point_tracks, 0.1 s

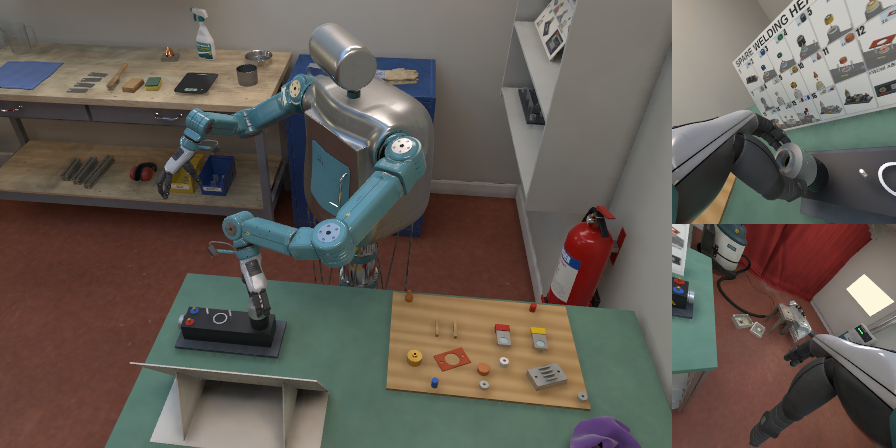R -488 -113 1772, 1 77 64, -83 37 -43, 96, tips 15 -12 123, 21 106 124, 4 106 125. L -215 217 1517, 1 77 64, -48 -55 68, 54, tips 16 -12 124, 24 -81 126, 7 -81 125. Base. Camera 1283, -1 -77 -64
0: (173.9, 155.4, 1.695)
1: (198.3, 181.3, 1.797)
2: (163.9, 193.8, 1.747)
3: (0.015, -0.012, 0.123)
4: (0.021, 0.106, 0.124)
5: (0.004, 0.106, 0.125)
10: (251.4, 271.1, 1.441)
11: (251.0, 294.1, 1.542)
12: (261.4, 311.7, 1.492)
13: (0.016, -0.012, 0.124)
14: (0.024, -0.081, 0.126)
15: (0.007, -0.081, 0.125)
base: (0.000, 0.000, 0.000)

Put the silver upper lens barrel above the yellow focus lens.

0: (173.8, 155.4, 1.696)
1: (198.2, 181.2, 1.797)
2: (163.8, 193.7, 1.747)
10: (251.4, 271.1, 1.441)
11: (252.0, 294.7, 1.540)
12: (260.6, 310.8, 1.494)
13: (0.016, -0.017, 0.124)
14: (0.024, -0.076, 0.126)
15: (0.007, -0.076, 0.125)
